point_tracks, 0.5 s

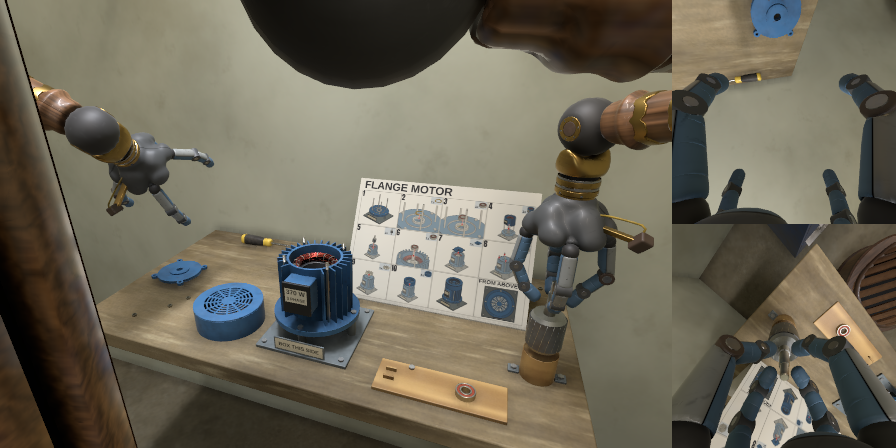R 371 120 702, 2 92 39, -93 -13 34, 36, tips 0 -27 179, 28 0 179, 0 28 179, -28 0 179. L -399 -100 976, 6 21 98, -89 45 -5, 190, tips 0 105 179, 105 0 179, 1 -104 179, -105 0 179. Base. Camera 569, -2 -92 -39
0: (566.4, 229.0, 0.655)
1: (570.7, 296.4, 0.692)
2: (534.5, 290.4, 0.711)
3: (0.000, -0.027, 0.179)
4: (0.028, 0.000, 0.179)
5: (0.000, 0.028, 0.179)
6: (-0.028, 0.000, 0.179)
10: (141.2, 163.2, 0.859)
11: (127.0, 200.7, 0.972)
12: (207.2, 161.1, 0.981)
13: (0.000, 0.105, 0.179)
14: (0.105, 0.000, 0.179)
15: (0.001, -0.104, 0.179)
16: (-0.105, 0.000, 0.179)
base: (0.000, 0.000, 0.000)

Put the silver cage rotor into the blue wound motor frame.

0: (566.7, 229.0, 0.655)
1: (565.0, 295.4, 0.695)
2: (540.4, 291.3, 0.708)
3: (0.000, -0.018, 0.179)
4: (0.018, 0.000, 0.179)
5: (0.000, 0.018, 0.179)
6: (-0.020, 0.000, 0.179)
10: (141.4, 163.1, 0.859)
11: (127.2, 200.7, 0.972)
12: (207.3, 161.1, 0.981)
16: (-0.106, 0.000, 0.179)
